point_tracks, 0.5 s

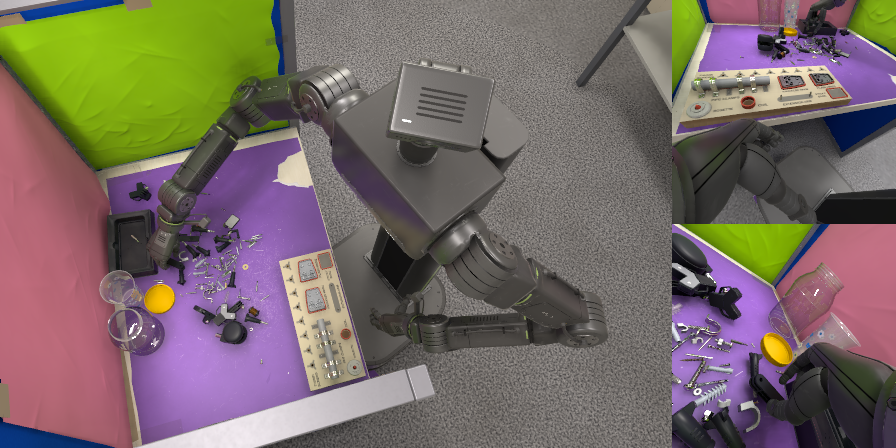R -427 94 1394, -9 44 90, -46 78 -43, 13, tips 13 21 104, 13 57 105, 5 37 62, -8 33 56, -18 33 50. L 139 205 1368, 5 -37 93, 89 -40 -21, 81, tips 13 10 103, 18 -89 104, 3 -90 105, -11 -90 102, -24 -88 86. Base. Camera 1385, 4 -36 -93
0: (161.0, 240.3, 1.287)
1: (174.0, 254.0, 1.401)
2: (166.4, 264.3, 1.387)
3: (0.013, 0.021, 0.104)
4: (0.013, 0.057, 0.105)
5: (0.005, 0.037, 0.062)
6: (-0.008, 0.033, 0.056)
7: (-0.018, 0.033, 0.050)
10: (391.5, 329.8, 1.257)
11: (407.6, 296.2, 1.357)
12: (371.6, 310.8, 1.379)
13: (0.013, 0.010, 0.103)
14: (0.018, -0.089, 0.104)
15: (0.003, -0.090, 0.105)
16: (-0.011, -0.090, 0.102)
17: (-0.024, -0.088, 0.086)
base: (0.000, 0.000, 0.000)

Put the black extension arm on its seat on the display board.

0: (162.8, 241.3, 1.301)
1: (175.5, 255.5, 1.415)
2: (167.9, 265.6, 1.401)
5: (0.005, 0.036, 0.063)
6: (-0.009, 0.034, 0.055)
7: (-0.017, 0.033, 0.051)
10: (391.7, 329.9, 1.257)
11: (407.7, 296.2, 1.358)
12: (371.7, 310.9, 1.379)
